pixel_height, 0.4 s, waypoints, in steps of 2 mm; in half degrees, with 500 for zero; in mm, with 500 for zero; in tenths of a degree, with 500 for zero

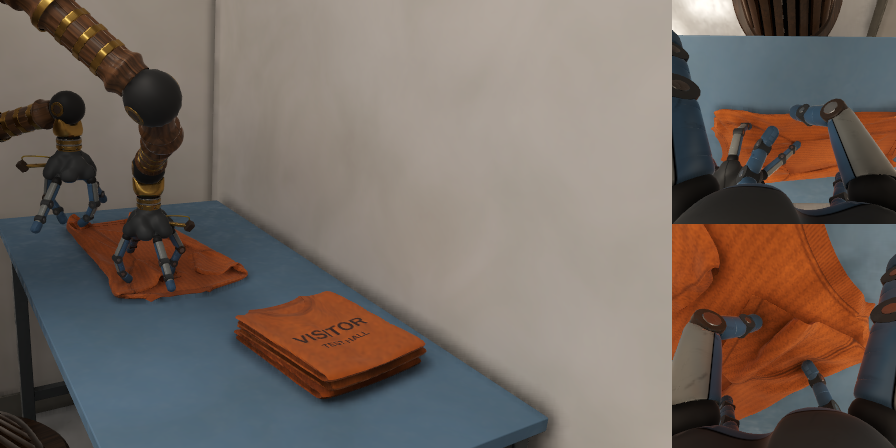R -440 666 1606, 0 100 1, -81 0 -58, 90, tips 0 -55 179, 146 0 157, 0 55 179, -146 0 158. L -634 532 1605, 0 100 0, -98 0 21, 30, tips 0 25 178, 146 0 158, 0 -25 179, -146 0 157. Base. Camera 1489, 2 30 96, 100 -7 0

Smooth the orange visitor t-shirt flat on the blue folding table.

R149273410500500500501t500499500i499500500m499500501r500500500 L071218479500500500501t500500500i500500500m500499500r500500500 B500500500
